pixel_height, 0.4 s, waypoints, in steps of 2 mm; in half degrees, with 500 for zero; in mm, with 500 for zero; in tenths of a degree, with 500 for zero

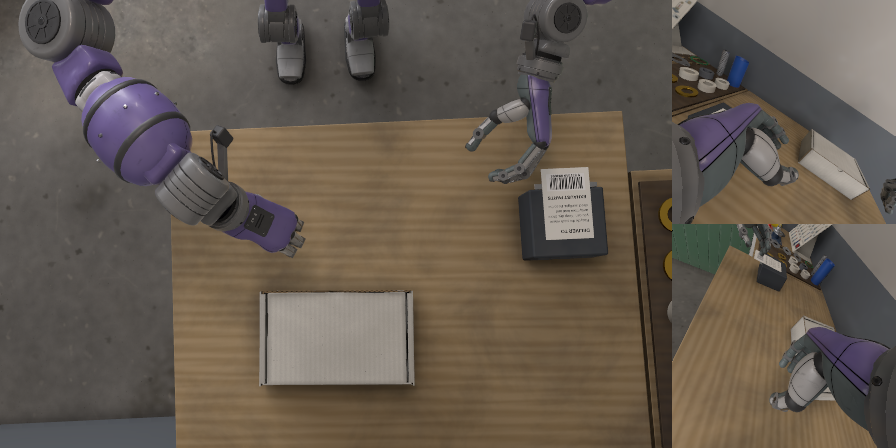R -107 1121 122, -13 99 6, 91 14 -40, 42, tips 15 18 124, 21 75 125, 3 76 125, -13 76 122. L 217 1094 211, -74 42 -53, -58 0 81, 40, tips 15 -20 125, 21 -75 125, 4 -74 125, -13 -75 121. Base. Camera 2057, -1 99 10, 100 1 0

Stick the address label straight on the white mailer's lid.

R268220468500500500501t500500500i500500500m500499500r500500500 L495156479503502484491t500495500i500504500m500505500r500505500 B500500500
